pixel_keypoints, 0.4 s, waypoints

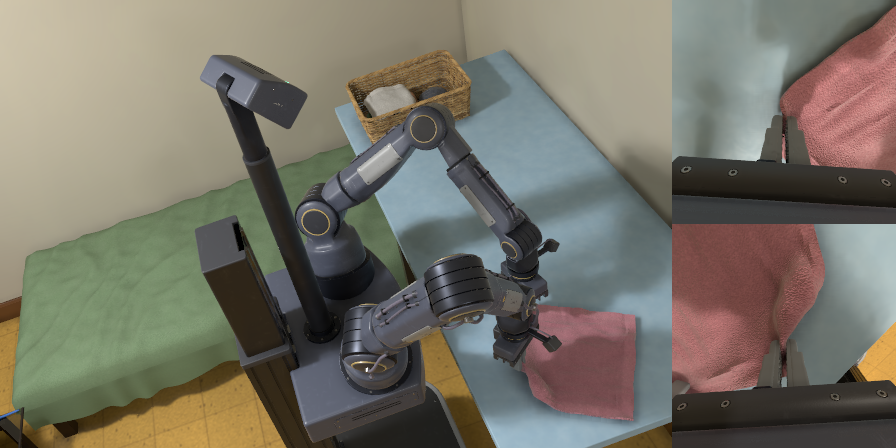R 395 300 1546, 23 68 70, -60 66 -45, 5. L 445 193 1672, 23 71 66, 45 53 -72, 4. Base. Camera 2201, -22 -70 -68

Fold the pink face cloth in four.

R677632488682677488678687489 L671535493679593493669583496 B500500500
